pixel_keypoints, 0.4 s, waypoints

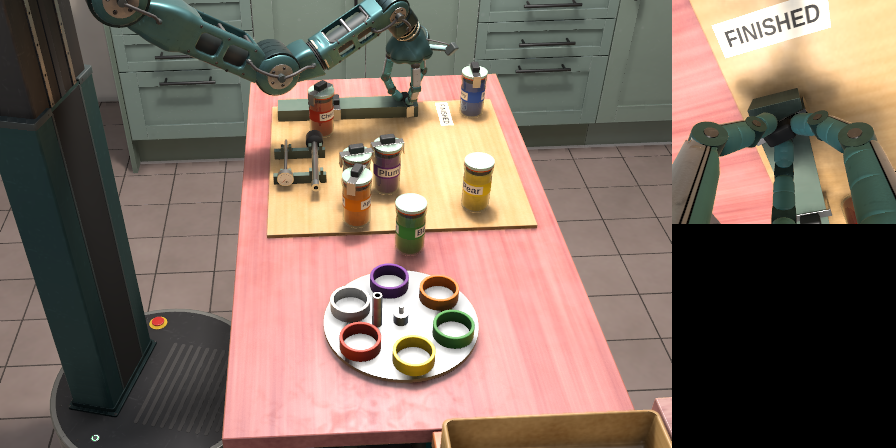R 157 -286 1839, 1 79 62, -68 46 -57, 16, tips 0 -16 153, 14 8 152, -15 9 153. Base. Camera 962, -2 -79 -61

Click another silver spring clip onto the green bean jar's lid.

R576211480575285478569290483t500517491i482490488m521487486 B500500500
